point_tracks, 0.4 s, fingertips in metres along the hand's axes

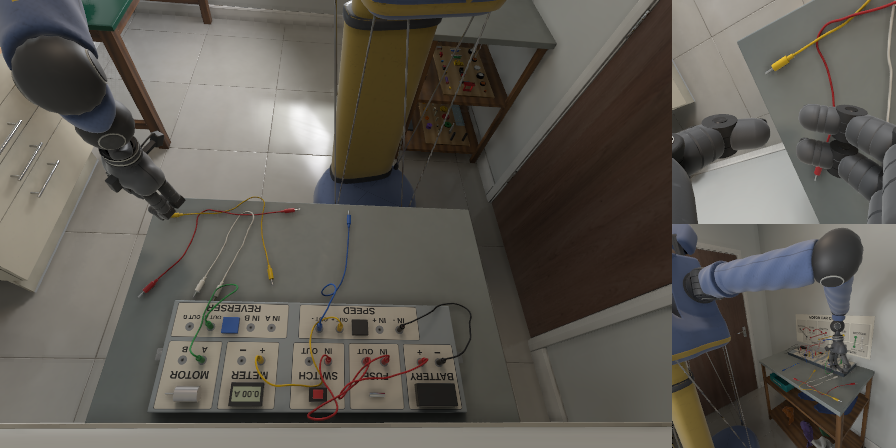R -405 -51 739, -23 38 90, 85 52 0, 21, tips 0 -23 158, 15 21 160, -15 21 160. Base. Camera 793, 8 -51 -86
0: (133.4, 171.6, 0.631)
1: (142.1, 195.0, 0.739)
2: (158.1, 204.6, 0.739)
3 thumb: (0.000, -0.023, 0.158)
4 index: (0.015, 0.021, 0.160)
5 middle: (-0.015, 0.021, 0.160)
base: (0.000, 0.000, 0.000)

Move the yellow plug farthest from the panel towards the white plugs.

0: (147.2, 164.9, 0.658)
1: (152.6, 186.8, 0.765)
2: (160.5, 201.4, 0.757)
3 thumb: (0.000, -0.022, 0.158)
4 index: (0.015, 0.020, 0.160)
